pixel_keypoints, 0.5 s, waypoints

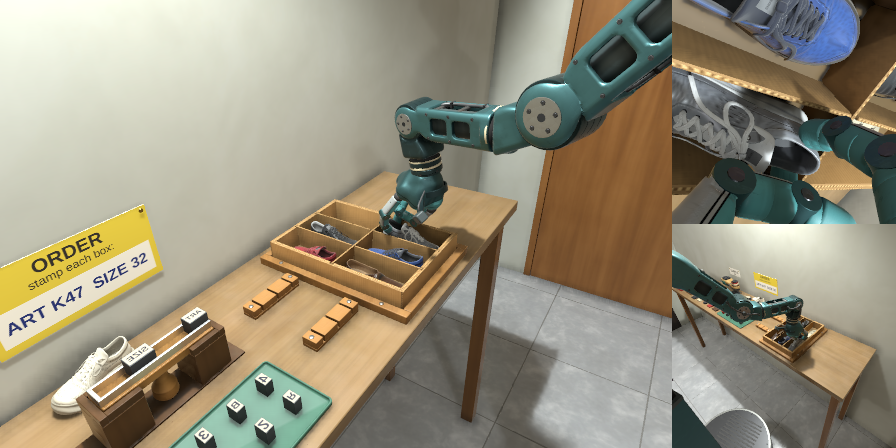R 130 5 952, -30 65 70, -73 -62 27, 29, tips 0 30 107, 17 10 153, -16 10 153. Base. Camera 1356, -6 -87 -49

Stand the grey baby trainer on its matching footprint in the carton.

R584439498567508500554492496i491495496m510495495 B500500500
